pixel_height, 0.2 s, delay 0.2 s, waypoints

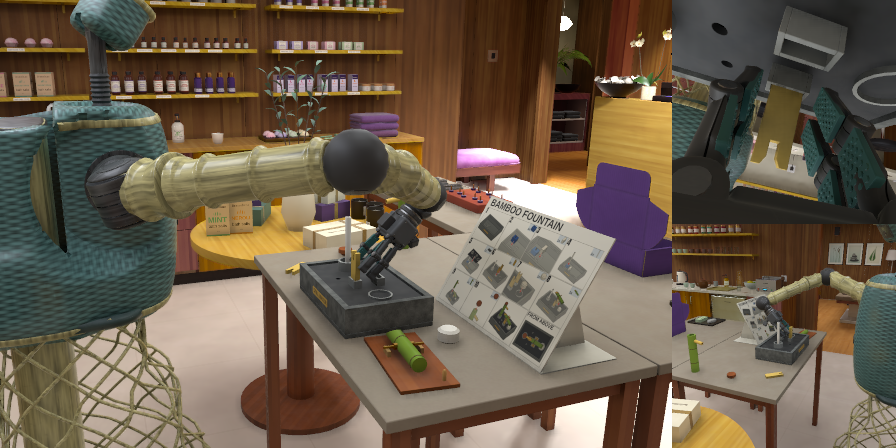R 73 488 1454, -67 71 -22, 34 3 -94, 46. Base. Camera 606, 0 26 97, 100 0 0

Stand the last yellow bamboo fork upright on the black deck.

R363243171500500500513 B500500500
